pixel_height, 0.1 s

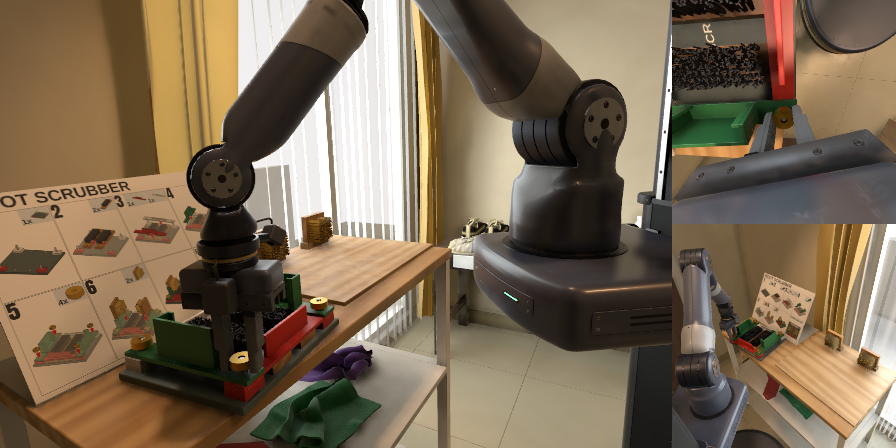R -131 257 465, 0 100 0, 98 0 -21, 26. Base. Camera 314, -1 20 98, 100 6 0

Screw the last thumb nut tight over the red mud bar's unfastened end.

R242360055499556500474 B500500500
